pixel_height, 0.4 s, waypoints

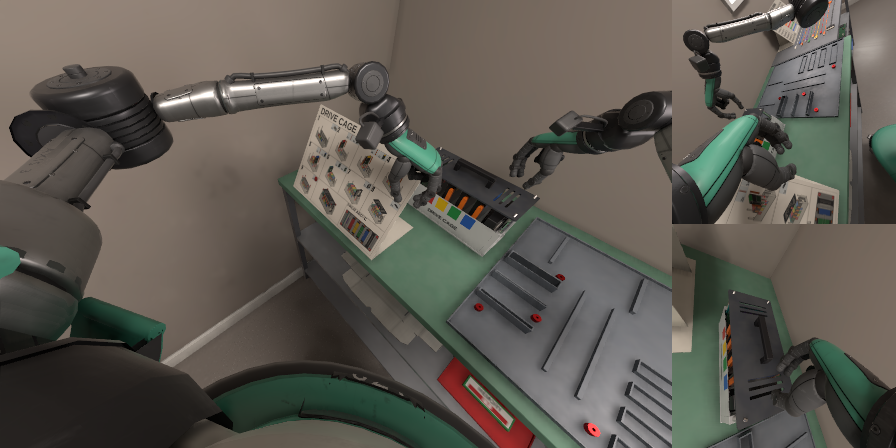R 434 333 417, 1 100 0, 2 0 100, 28, tips 15 25 124, 24 68 125, 7 68 126, -10 40 66, -21 39 60. L 143 311 327, 1 100 0, -98 1 20, 22, tips 15 -28 124, 24 -65 125, 6 -65 125, -10 -40 66, -21 -39 60. Base. Head 17 49. Camera 569, 0 77 64, 100 1 0

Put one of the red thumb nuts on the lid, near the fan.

R523177236500500500500t500500500i500499500m500500500r500500500l500500500 L408197258500500500501t500500500i500500500m500500500r500500500l500500500 B503469380 E500499
